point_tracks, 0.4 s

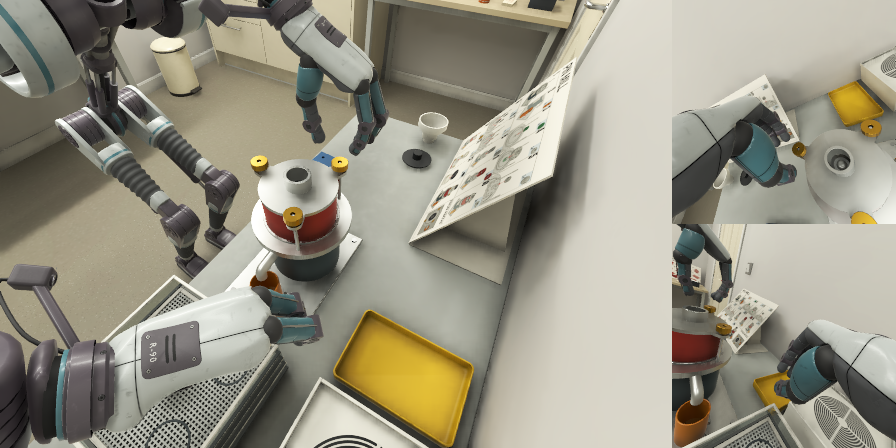R -64 123 364, 36 30 88, 89 -39 -23, 15, tips 21 40 153, 30 76 154, 6 75 154. L 3 -140 493, 0 64 77, -96 -23 19, 44, tips 21 -26 154, 33 -90 155, 9 -91 155. Base. Camera 540, 1 -63 -77
0: (206.5, 326.8, 0.258)
1: (267.9, 332.3, 0.367)
2: (293.2, 323.0, 0.360)
3: (0.021, 0.040, 0.153)
4: (0.030, 0.076, 0.154)
5: (0.006, 0.075, 0.154)
10: (337.4, 55.7, 0.401)
11: (318.1, 131.6, 0.499)
12: (356.4, 138.5, 0.487)
13: (0.021, -0.026, 0.154)
14: (0.033, -0.090, 0.155)
15: (0.009, -0.091, 0.155)
base: (0.000, 0.000, 0.000)

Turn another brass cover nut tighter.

0: (206.4, 327.0, 0.258)
1: (267.8, 332.4, 0.368)
2: (293.1, 323.2, 0.360)
3: (0.022, 0.040, 0.153)
5: (0.006, 0.076, 0.154)
10: (337.7, 56.9, 0.397)
11: (320.5, 134.5, 0.493)
12: (354.5, 138.4, 0.487)
13: (0.021, -0.030, 0.153)
14: (0.033, -0.086, 0.154)
15: (0.009, -0.087, 0.155)
